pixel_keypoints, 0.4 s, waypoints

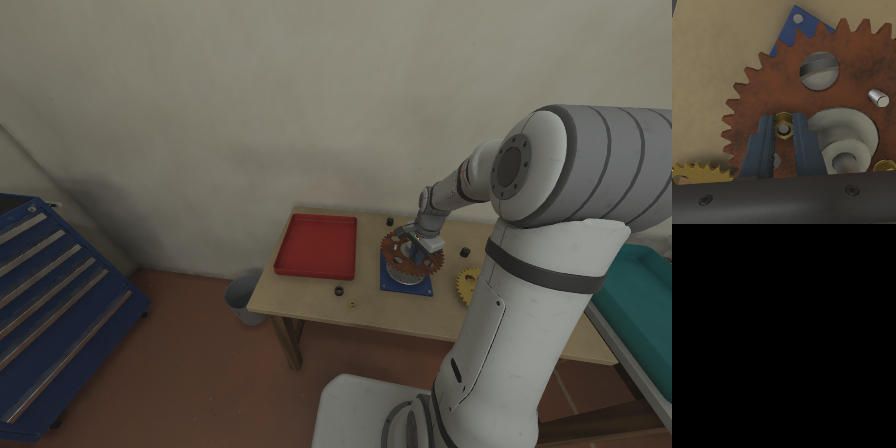R 250 110 707, 0 74 67, -43 -61 67, 14. Base. Head 10 42. Camera 703, 0 -74 -67

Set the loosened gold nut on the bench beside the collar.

R588508498581551511574549486 B500500500 E499500
